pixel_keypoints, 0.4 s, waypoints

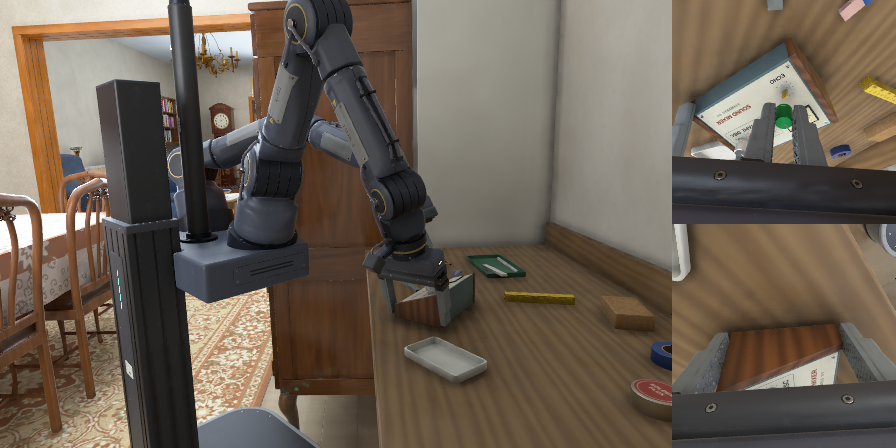R 144 154 783, 21 90 38, -78 -8 62, 94. L 181 70 891, 36 89 -27, 93 -31 21, 14. Camera 324, -4 -98 -18

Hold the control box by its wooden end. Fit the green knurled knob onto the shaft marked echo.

R570539500606637506556620495 L565475497593551495584556498
